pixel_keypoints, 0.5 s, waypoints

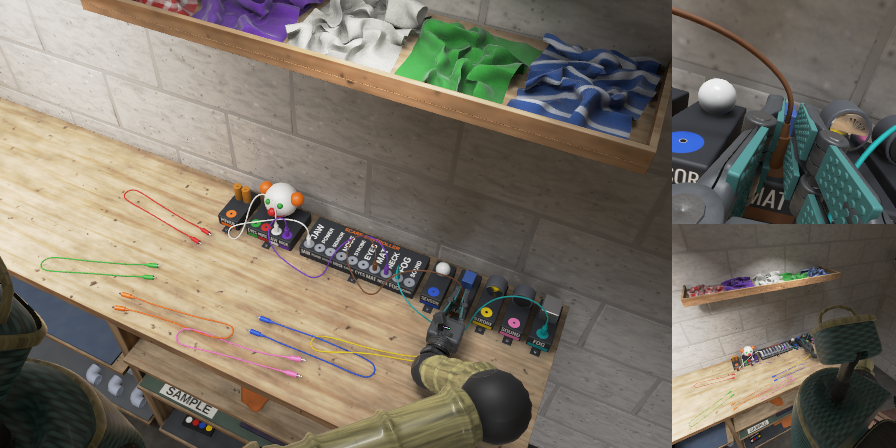R 321 192 1619, 43 -68 59, 90 32 -29, 11. Camera 2249, 0 -66 -75

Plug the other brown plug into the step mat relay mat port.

R607663498614605499630613497
